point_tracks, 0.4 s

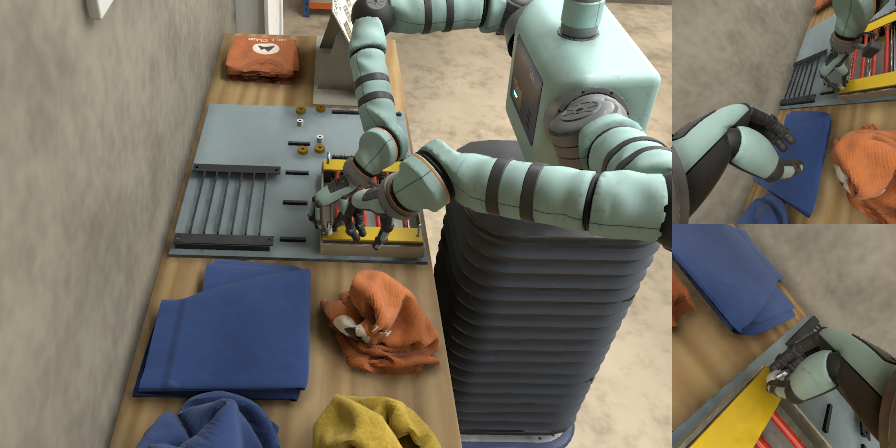R -15 7 1305, -6 79 61, -98 6 -18, 8, tips 12 28 104, 21 48 106, 5 49 105. L 49 21 998, -5 75 66, 77 45 -45, 19, tips 12 -23 105, 20 -55 105, 5 -55 105. Base. Camera 927, 5 -75 -66
0: (331.0, 175.9, 1.232)
1: (334.5, 225.9, 1.307)
2: (320.6, 226.8, 1.302)
3: (0.012, 0.028, 0.104)
4: (0.021, 0.048, 0.106)
5: (0.005, 0.049, 0.105)
10: (374.1, 173.6, 0.919)
11: (377.3, 242.8, 0.989)
12: (356.8, 230.9, 1.007)
13: (0.012, -0.023, 0.105)
14: (0.020, -0.055, 0.105)
15: (0.005, -0.055, 0.105)
base: (0.000, 0.000, 0.000)

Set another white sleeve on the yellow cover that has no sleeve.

0: (331.0, 176.0, 1.232)
1: (336.3, 225.8, 1.308)
2: (318.7, 227.0, 1.301)
3: (0.012, 0.023, 0.104)
4: (0.021, 0.053, 0.106)
5: (0.005, 0.054, 0.105)
10: (374.1, 173.7, 0.919)
11: (377.4, 242.9, 0.989)
12: (356.7, 231.0, 1.007)
14: (0.020, -0.054, 0.105)
